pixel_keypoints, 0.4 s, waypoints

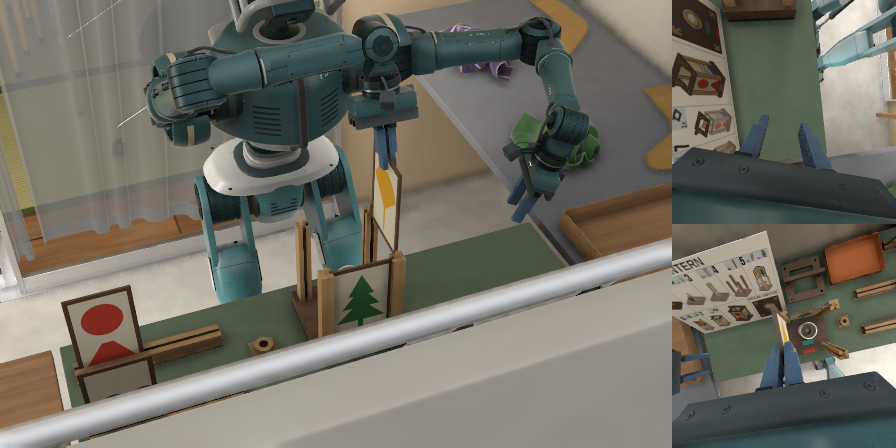R 89 -109 1615, 11 91 39, -95 22 -24, 4. L 355 -32 1835, -34 71 62, -2 -66 75, 42. Base. Camera 1378, 0 -75 -66

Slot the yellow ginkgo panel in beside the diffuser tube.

R541394550552485549543488550 L707406500 B500500500
